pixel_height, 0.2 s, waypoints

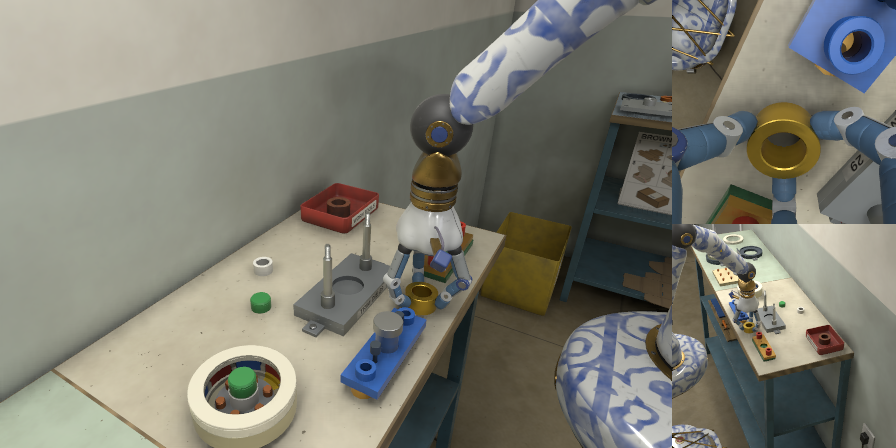R 127 409 547, 0 100 1, -85 -1 52, 41, tips 0 -29 145, 24 14 145, -25 15 146. Base. Camera 431, 0 47 88, 100 0 0

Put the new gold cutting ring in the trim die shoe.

R423280045500500500485t500523489i472484484m529482483 B500500500
